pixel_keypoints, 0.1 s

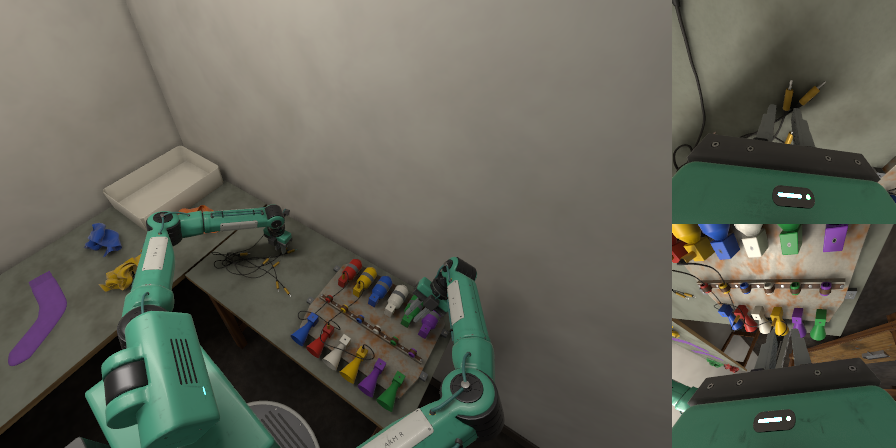R 241 283 1017, -50 71 50, 77 62 -10, 22. L -238 108 1396, -1 65 76, 86 39 -33, 24. Base. Camera 1145, 1 -65 -76

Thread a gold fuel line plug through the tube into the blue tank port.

R601599500570627500581640500 L441509499 B500500500
